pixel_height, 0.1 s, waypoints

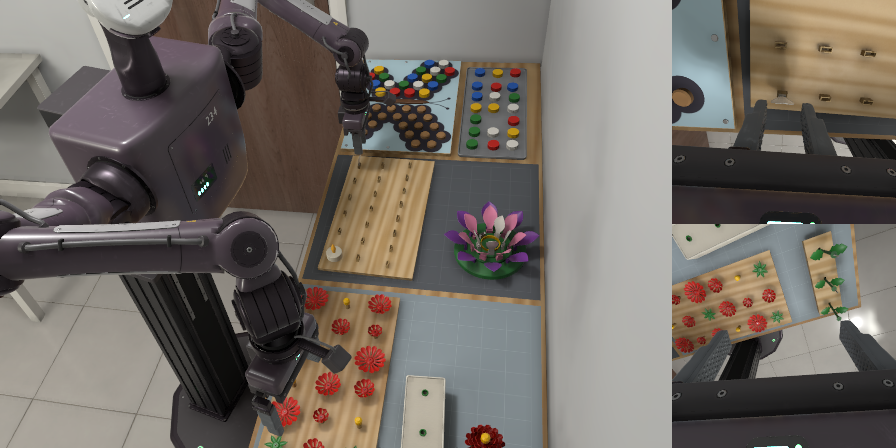R -148 813 445, 0 100 0, -40 0 -91, 110. L -58 1098 1296, 0 100 -1, -22 -1 -97, 33. Base. Camera 1191, -8 73 68, 99 11 0

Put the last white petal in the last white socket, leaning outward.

R294389378500500500500 L360146085500501501500 B500500500
